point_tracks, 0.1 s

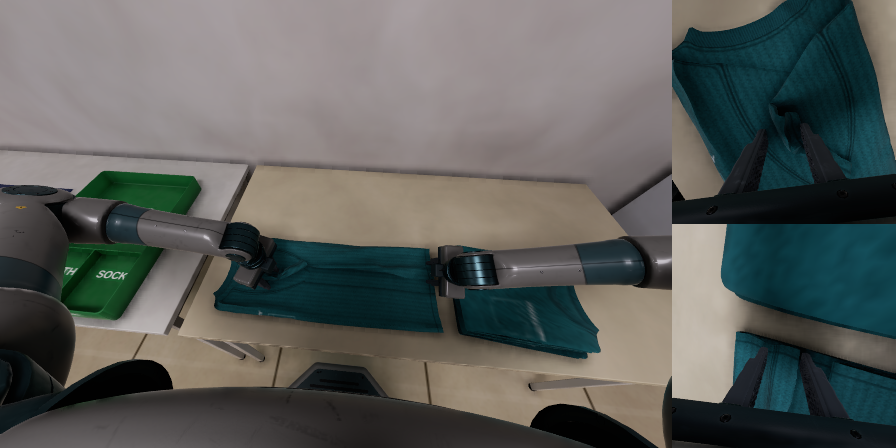R 300 153 737, 4 22 97, -8 97 -22, 46. L -205 167 728, 1 50 87, 32 -82 47, 47. Base. Head 5 52. Camera 711, 0 -61 -79
0: (446.3, 270.7, 0.620)
1: (429.9, 261.0, 0.744)
2: (430.0, 282.2, 0.730)
10: (258.1, 263.2, 0.624)
11: (274.2, 266.9, 0.743)
12: (264.4, 286.7, 0.712)
base: (0.000, 0.000, 0.000)
head: (0.088, 0.908)

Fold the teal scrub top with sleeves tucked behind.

0: (446.5, 270.3, 0.617)
1: (430.0, 260.8, 0.741)
2: (430.2, 282.1, 0.726)
10: (257.5, 263.7, 0.621)
11: (273.7, 267.4, 0.741)
12: (263.9, 287.2, 0.710)
